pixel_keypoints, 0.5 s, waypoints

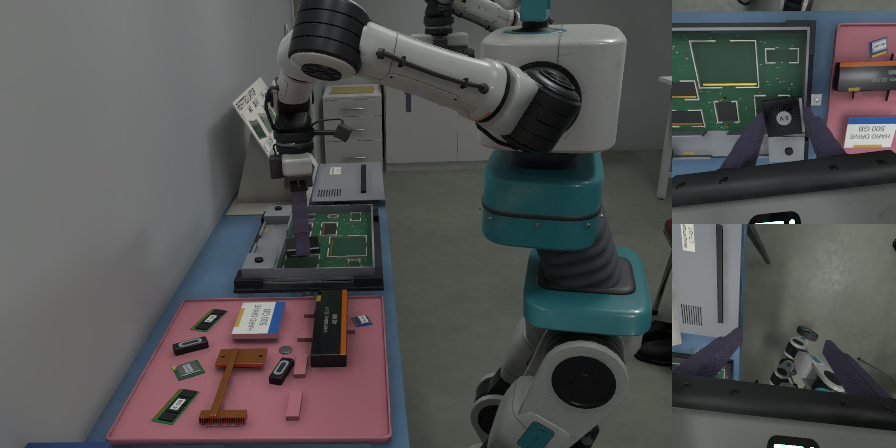R 244 -284 1537, 4 94 35, 100 -3 -5, 128. L -61 31 1144, 5 94 34, 10 34 -94, 59. Base. Camera 503, -4 -94 -35

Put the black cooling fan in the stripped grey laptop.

R601246500569324500631321500 L459439520462542526465522515 B500500500
